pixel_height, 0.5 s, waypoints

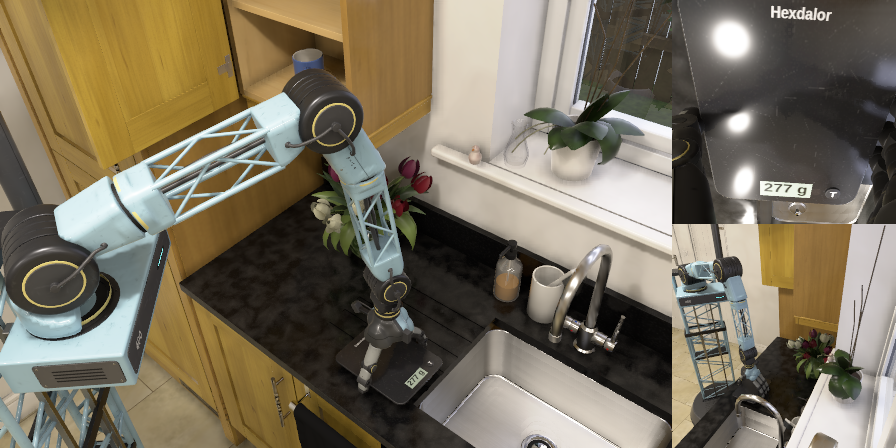R 30 1280 997, -2 100 -2, 68 3 73, 152, tips 0 -89 177, 30 101 171, 0 101 171, -30 101 171. Camera 1314, -5 64 77, 100 8 0

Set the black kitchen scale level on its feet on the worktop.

R364339062500500500499t500525507i500487506m500486506r500486506
